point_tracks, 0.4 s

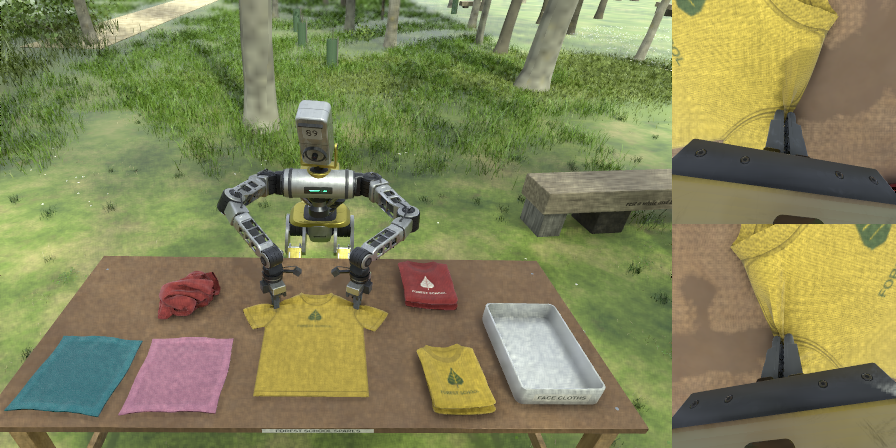R -214 285 1478, -2 84 54, 47 48 -74, 3. L 76 288 1484, -3 84 53, 44 -47 76, 3. Base. Camera 1803, 2 -84 -54
0: (272.4, 277.0, 1.414)
1: (273.4, 301.1, 1.487)
2: (275.8, 305.2, 1.469)
10: (358.2, 277.7, 1.420)
11: (357.5, 301.7, 1.493)
12: (354.9, 305.8, 1.475)
base: (0.000, 0.000, 0.000)

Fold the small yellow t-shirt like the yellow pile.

0: (270.8, 269.6, 1.402)
1: (273.2, 294.0, 1.477)
2: (275.1, 298.1, 1.459)
10: (359.8, 270.6, 1.408)
11: (357.8, 294.9, 1.482)
12: (355.7, 299.0, 1.464)
